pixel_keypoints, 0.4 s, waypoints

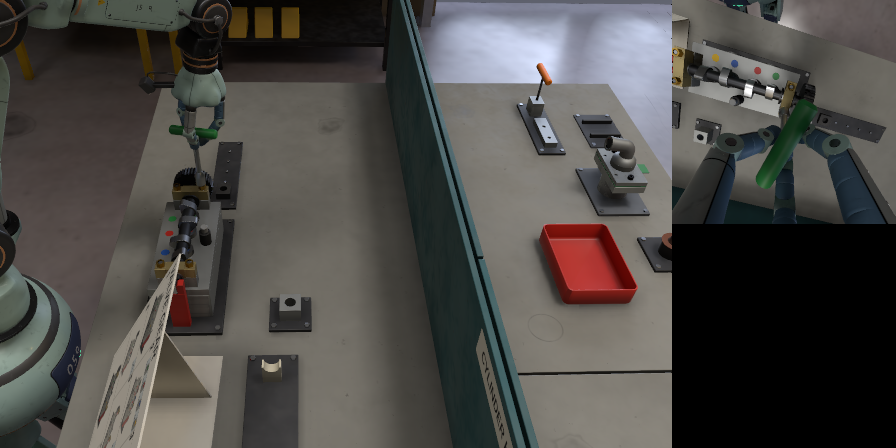R -261 -159 1221, -17 76 63, 19 -60 78, 4, tips 0 -11 146, 10 6 147, -5 4 146. Base. Camera 977, 3 -73 -68

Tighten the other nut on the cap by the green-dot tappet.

R356280508362373504356368498t501514492i488487491m504496497 B500500500
